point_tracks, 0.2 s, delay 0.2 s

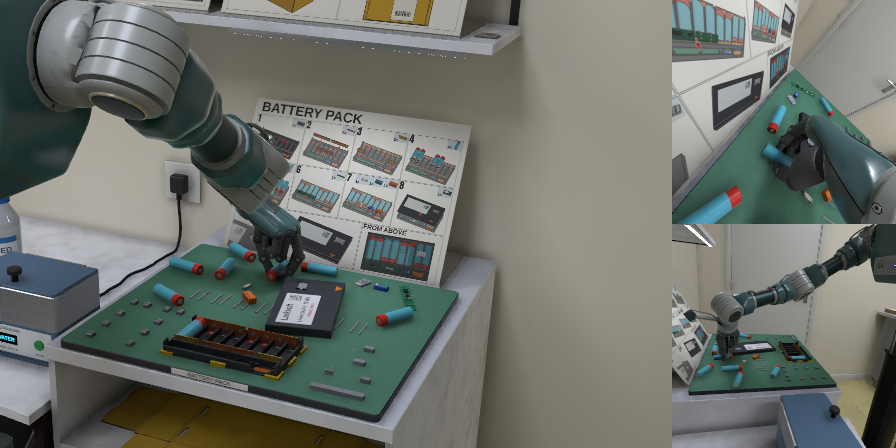R -104 76 1672, -5 94 33, 95 15 -27, 14, tips 16 34 123, 23 63 125, 6 63 124, -9 40 59, -21 40 53. Base. Camera 677, 4 -94 -34
0: (277.9, 201.6, 1.631)
1: (266.6, 265.3, 1.676)
2: (284.8, 268.4, 1.667)
3: (0.016, 0.034, 0.123)
4: (0.023, 0.063, 0.125)
5: (0.006, 0.063, 0.124)
6: (-0.009, 0.040, 0.059)
7: (-0.021, 0.040, 0.053)
base: (0.000, 0.000, 0.000)

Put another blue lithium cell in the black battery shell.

0: (276.7, 182.3, 1.612)
1: (269.2, 248.2, 1.654)
2: (280.4, 249.5, 1.650)
3: (0.016, 0.044, 0.120)
4: (0.023, 0.057, 0.123)
5: (0.006, 0.058, 0.123)
6: (-0.010, 0.042, 0.056)
7: (-0.021, 0.041, 0.051)
